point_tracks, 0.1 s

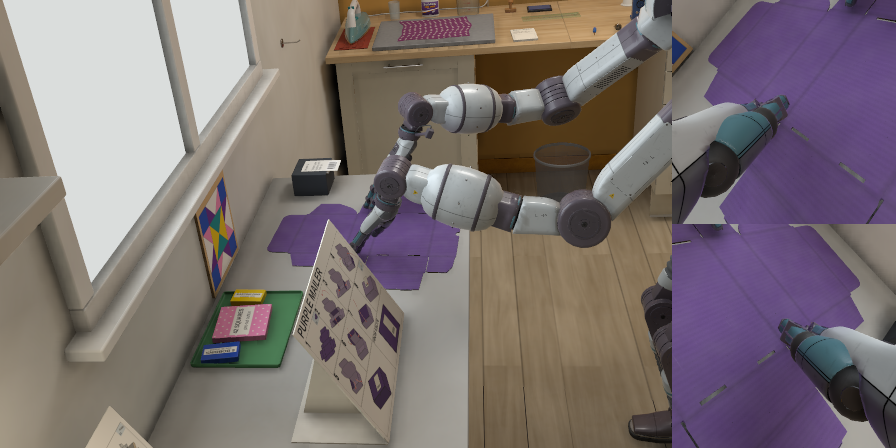R 220 -92 2366, 43 76 49, -89 46 6, 36, tips 73 128 92, 37 177 119, 6 190 125. L 146 87 2058, 38 88 28, 74 -11 -66, 36, tips 72 -128 92, 38 -177 120, 6 -190 126. Base. Camera 1941, -11 -87 -48
0: (393.7, 159.2, 2.307)
1: (418.1, 187.3, 2.365)
2: (401.2, 196.0, 2.368)
3: (0.073, 0.128, 0.092)
4: (0.037, 0.177, 0.119)
5: (0.006, 0.190, 0.125)
10: (375.0, 215.6, 2.025)
11: (400.7, 256.2, 2.040)
12: (383.6, 258.0, 2.076)
13: (0.072, -0.128, 0.092)
14: (0.038, -0.177, 0.120)
15: (0.006, -0.190, 0.126)
base: (0.000, 0.000, 0.000)

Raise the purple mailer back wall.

0: (395.6, 160.4, 2.309)
1: (420.1, 188.3, 2.366)
2: (403.5, 197.1, 2.369)
4: (0.037, 0.177, 0.120)
5: (0.006, 0.190, 0.126)
10: (377.4, 217.0, 2.026)
11: (403.2, 257.6, 2.040)
12: (386.1, 259.4, 2.077)
14: (0.038, -0.177, 0.119)
15: (0.006, -0.191, 0.125)
